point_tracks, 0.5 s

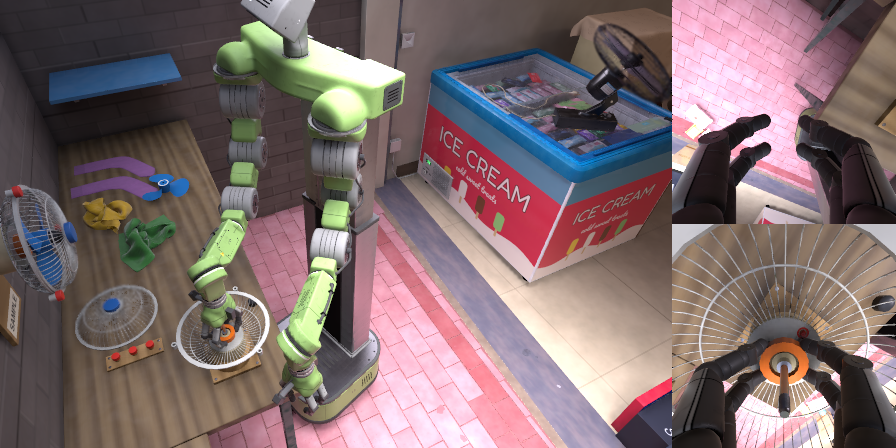R -312 306 1259, 0 73 68, 45 -61 65, 34, tips 19 -24 146, 18 25 146, -18 26 146, -18 -26 146. L -78 432 1114, 0 73 68, -78 -43 46, 30, tips 18 23 147, 18 -23 147, -18 -23 146, -18 23 147. Base. Camera 1196, 0 -74 -68
0: (216.2, 306.1, 1.177)
1: (218.0, 339.5, 1.241)
2: (229.7, 324.8, 1.277)
3: (0.019, -0.024, 0.146)
4: (0.018, 0.025, 0.146)
5: (-0.018, 0.026, 0.146)
6: (-0.018, -0.026, 0.146)
10: (301.0, 372.5, 1.032)
11: (296.1, 390.9, 1.125)
12: (311.1, 403.1, 1.102)
13: (0.018, 0.023, 0.147)
14: (0.018, -0.023, 0.147)
15: (-0.018, -0.023, 0.146)
16: (-0.018, 0.023, 0.147)
base: (0.000, 0.000, 0.000)

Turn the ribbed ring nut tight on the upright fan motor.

0: (216.4, 306.5, 1.176)
1: (217.5, 332.3, 1.258)
2: (231.1, 332.5, 1.258)
3: (0.019, -0.013, 0.142)
4: (0.018, 0.007, 0.140)
5: (-0.018, 0.007, 0.141)
6: (-0.018, -0.007, 0.140)
10: (301.1, 372.6, 1.032)
11: (296.1, 391.0, 1.125)
12: (311.2, 403.2, 1.102)
15: (-0.018, -0.023, 0.147)
